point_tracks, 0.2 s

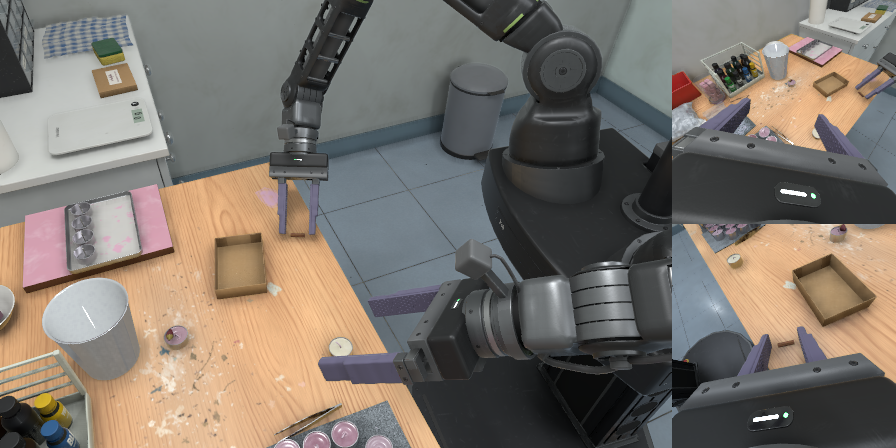R -74 8 999, -3 100 -4, -100 -3 4, 46. L 26 125 583, -78 20 59, 48 -41 77, 110. Camera 721, 0 -72 -69
0: (298.6, 165.6, 1.003)
1: (313.4, 227.8, 0.998)
2: (279.7, 226.8, 1.000)
10: (455.3, 325.0, 0.512)
11: (381.4, 303.2, 0.633)
12: (329.6, 370.5, 0.532)

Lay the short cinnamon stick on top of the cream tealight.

0: (298.9, 166.5, 1.005)
1: (312.6, 228.6, 0.999)
2: (280.7, 227.6, 1.002)
10: (455.4, 325.0, 0.512)
11: (381.4, 303.2, 0.633)
12: (329.6, 370.5, 0.532)
